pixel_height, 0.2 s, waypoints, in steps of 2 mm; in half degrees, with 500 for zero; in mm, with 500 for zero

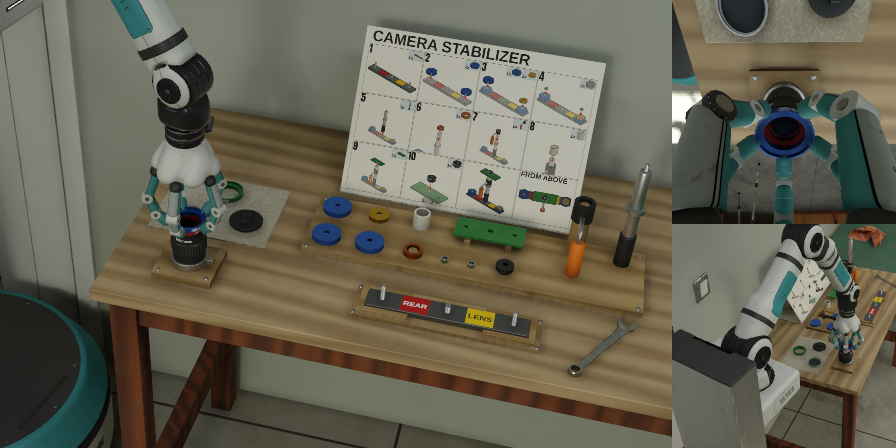R -178 1097 1417, 0 100 0, 38 0 -93, 53, tips 0 -34 147, 33 -11 146, 20 29 146, -20 28 146, -32 -10 146. Camera 2001, 3 61 79, 100 -5 0

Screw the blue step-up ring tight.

R187216452500553500485t500510497i489505496m493490496r507492496l512503496
